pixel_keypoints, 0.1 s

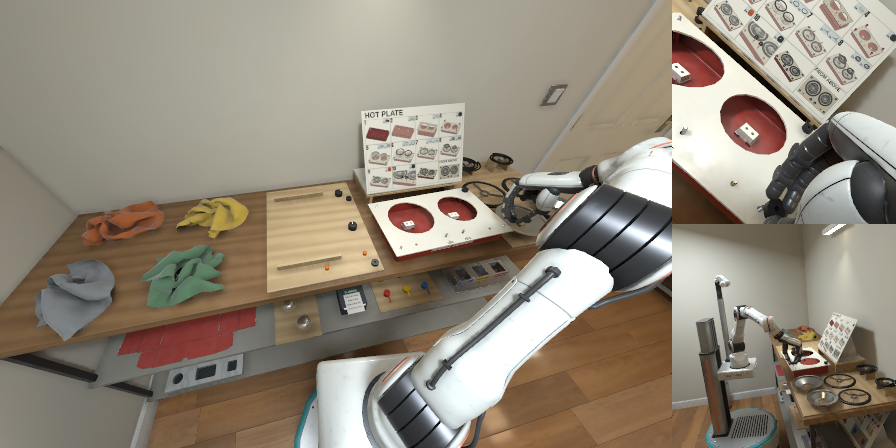R 580 -25 725, 0 71 71, -39 -65 65, 14, tips 21 46 177, 34 82 178, 9 79 178, -15 61 79, -31 59 72. Base. Head -5 45. Camera 622, 0 -71 -71

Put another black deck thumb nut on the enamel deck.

R702441501681490507676484495t500523492i498489496m500489495r500500500l501500500 E500499
